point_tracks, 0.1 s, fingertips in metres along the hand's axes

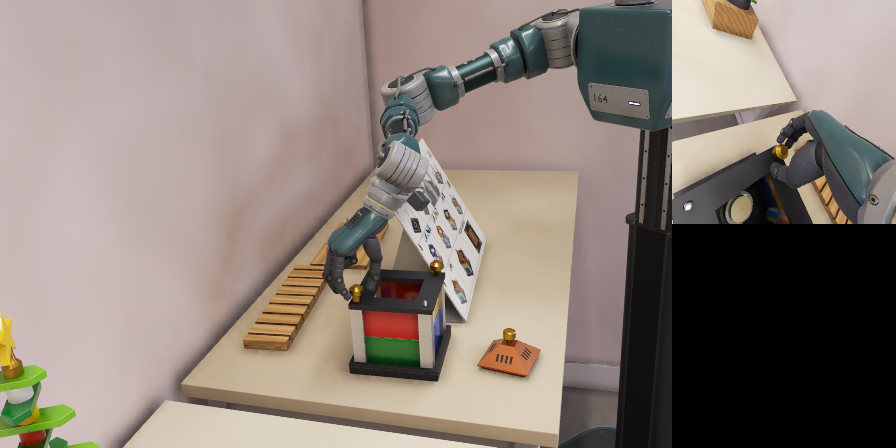R 37 111 1227, 9 93 37, -94 20 -28, 30, tips 15 24 124, 24 69 125, 5 69 125, -10 41 59, -22 40 54. Base. Camera 714, -9 -93 -36
0: (350.4, 222.6, 1.183)
1: (369.7, 283.5, 1.234)
2: (342.7, 290.1, 1.220)
3 thumb: (0.015, 0.024, 0.124)
4 index: (0.024, 0.069, 0.125)
5 middle: (0.005, 0.069, 0.125)
6 ring: (-0.010, 0.041, 0.059)
7 little: (-0.022, 0.040, 0.054)
base: (0.000, 0.000, 0.000)

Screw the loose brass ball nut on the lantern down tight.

0: (350.0, 221.9, 1.185)
1: (365.6, 281.2, 1.243)
2: (345.7, 291.7, 1.212)
3 thumb: (0.015, 0.025, 0.124)
5 middle: (0.006, 0.069, 0.125)
6 ring: (-0.010, 0.041, 0.061)
7 little: (-0.021, 0.039, 0.059)
base: (0.000, 0.000, -0.001)
